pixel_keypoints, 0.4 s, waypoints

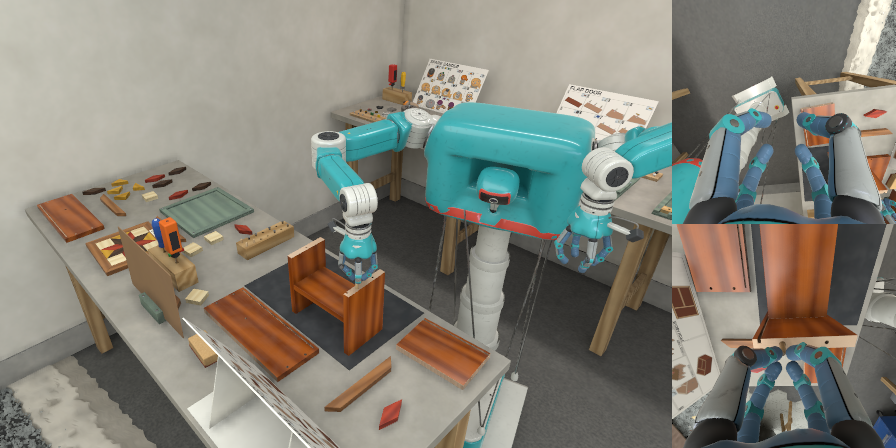R 54 127 1175, 2 84 53, 100 0 -4, 11, tips 0 -12 122, 12 0 123, 0 13 123, -12 0 123. L 525 77 1036, 1 85 52, -15 52 -84, 41, tips 0 28 123, 27 0 123, 0 -27 123, -27 0 123. Base. Camera 967, -2 -85 -52

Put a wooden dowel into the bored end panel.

R522515500518576500526576500t500507501i492500500m500492501r507500501 L755480500744562502736540497t500500500i500500500m500500500r500500500
